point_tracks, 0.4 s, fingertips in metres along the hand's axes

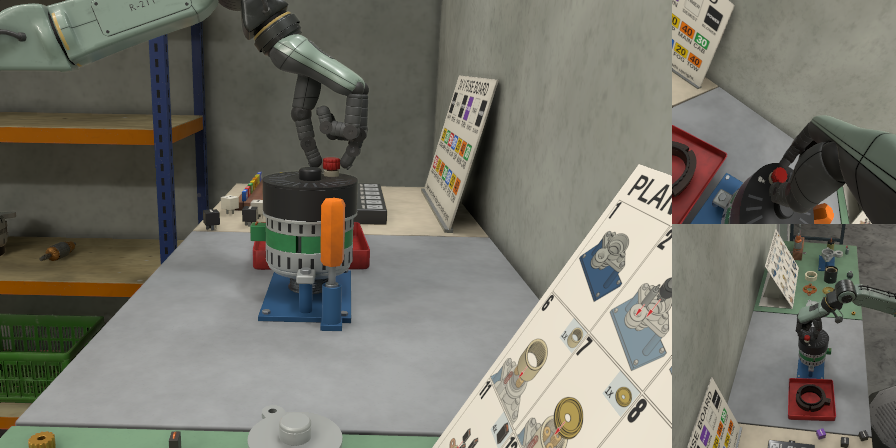R -6 -95 882, -2 97 24, 100 3 -7, 12, tips 20 34 149, 21 77 150, 8 52 90, -13 48 79. Base. Camera 323, 2 -97 -25
0: (331.6, 65.9, 0.853)
1: (319.1, 154.6, 0.883)
2: (341.8, 155.2, 0.881)
3 thumb: (0.020, 0.034, 0.149)
4 index: (0.021, 0.077, 0.150)
5 middle: (0.008, 0.052, 0.090)
6 ring: (-0.013, 0.048, 0.079)
base: (0.000, 0.000, 0.000)

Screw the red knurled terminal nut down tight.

0: (332.1, 66.6, 0.852)
1: (323.6, 155.4, 0.883)
2: (337.9, 155.8, 0.882)
3 thumb: (0.020, 0.047, 0.145)
4 index: (0.022, 0.065, 0.147)
5 middle: (0.008, 0.052, 0.086)
6 ring: (-0.013, 0.049, 0.076)
